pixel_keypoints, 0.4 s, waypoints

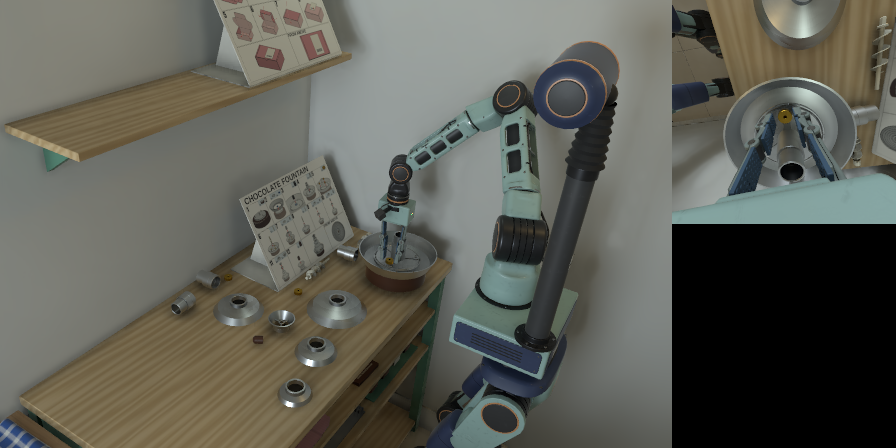R 165 89 1876, -6 86 50, -90 -27 35, 33. Base. Camera 1897, 6 -87 -50

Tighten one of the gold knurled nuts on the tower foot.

R558495503562547509544546498 B500500500
